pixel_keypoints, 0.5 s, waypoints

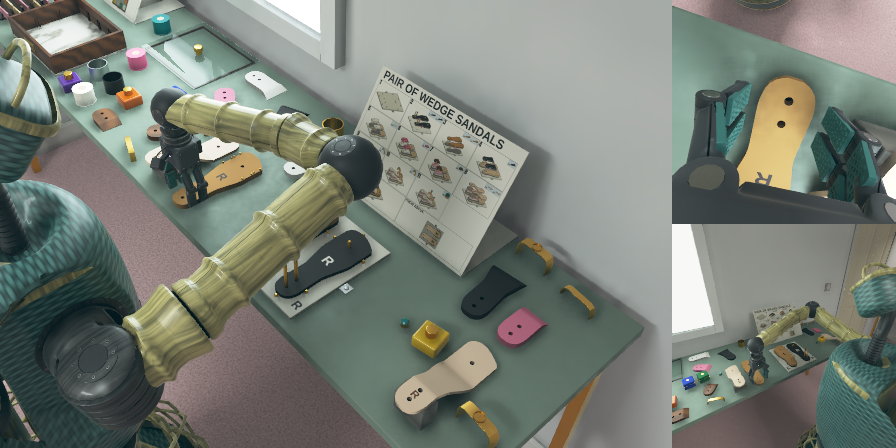R -351 -83 1662, 0 71 70, -66 -53 54, 75. Base. Camera 1138, 0 -71 -70

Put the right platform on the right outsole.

R345394506364468506342438506 B500500500
